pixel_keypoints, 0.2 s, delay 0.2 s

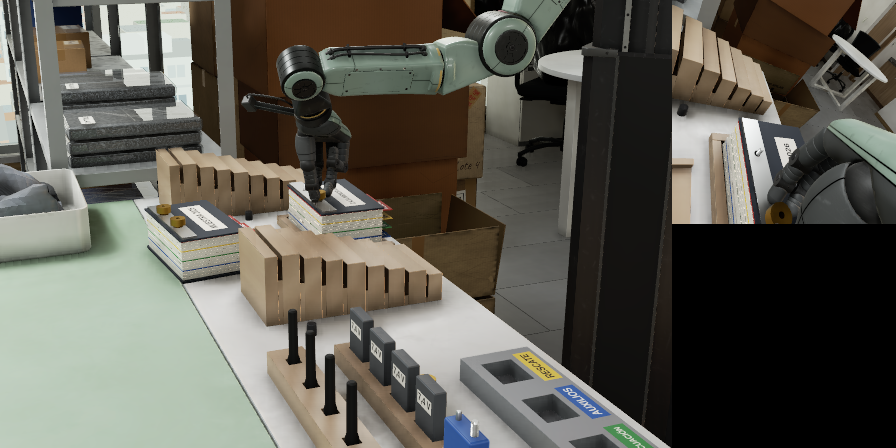R -33 -63 1722, 1 95 31, 33 -29 90, 17, tips 18 38 148, 31 74 150, 8 74 149, -13 51 68. Base. Camera 583, -1 -95 -31

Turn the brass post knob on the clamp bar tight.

R480350500480452498483443502t500496500i500505500m500505500r500499501 B500500500
